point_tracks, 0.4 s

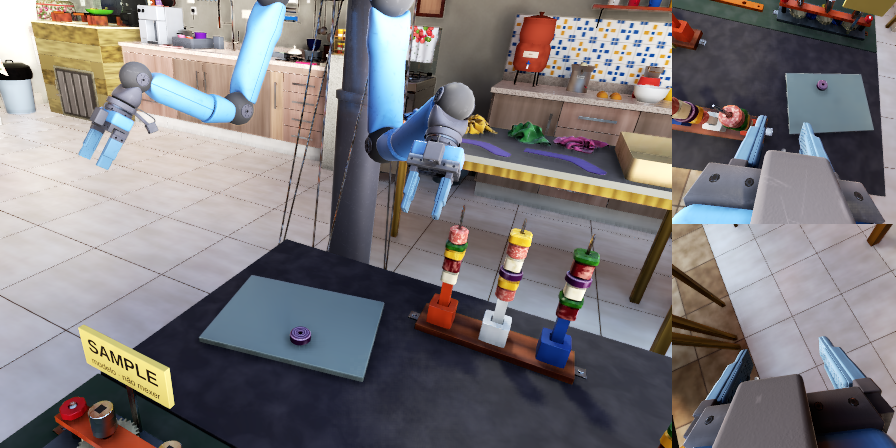R -592 -162 1055, -43 90 -5, -74 -33 58, 94. L 157 -30 794, -33 93 -19, -89 -24 38, 48. Base. Camera 536, 6 -90 -43
0: (116.2, 113.6, 1.061)
1: (103.9, 162.7, 1.022)
2: (84.5, 151.7, 1.088)
10: (438.3, 148.9, 0.816)
11: (402.5, 202.9, 0.807)
12: (438.0, 211.1, 0.781)
base: (0.000, 0.000, 0.000)

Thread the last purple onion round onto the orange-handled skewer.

0: (116.4, 113.5, 1.061)
1: (104.1, 162.6, 1.022)
2: (84.6, 151.6, 1.088)
10: (399.8, 178.8, 0.799)
11: (362.4, 234.1, 0.789)
12: (397.3, 243.8, 0.764)
